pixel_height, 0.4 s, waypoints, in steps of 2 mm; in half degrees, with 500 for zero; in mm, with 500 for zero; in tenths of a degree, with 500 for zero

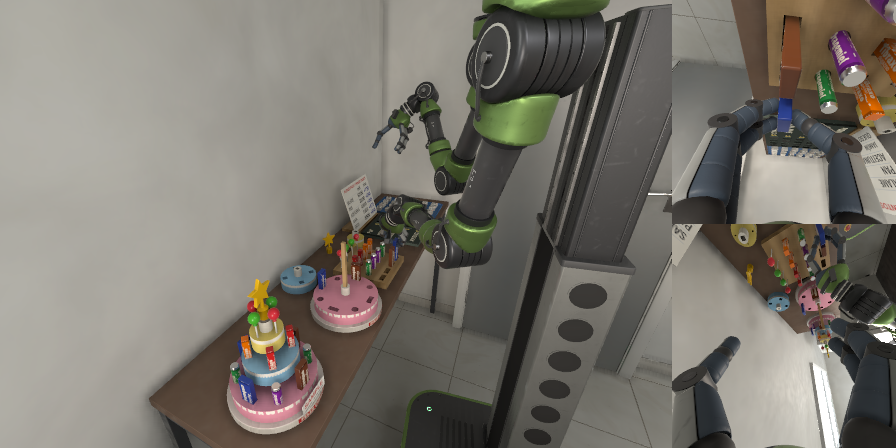R 184 251 1221, -47 79 -40, 65 0 -76, 100, tips 0 -59 146, 12 58 147, -12 58 147. L 204 588 1074, 23 87 44, -88 0 47, 9, tips 0 14 145, 12 -13 147, -12 -12 147. Base. Camera 1514, -2 42 91, 100 5 0

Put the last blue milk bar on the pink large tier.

R386146631500500500501t500499500i500500500m500500500 L388224498504484497491t500490497i500508497m500508497 B500500500
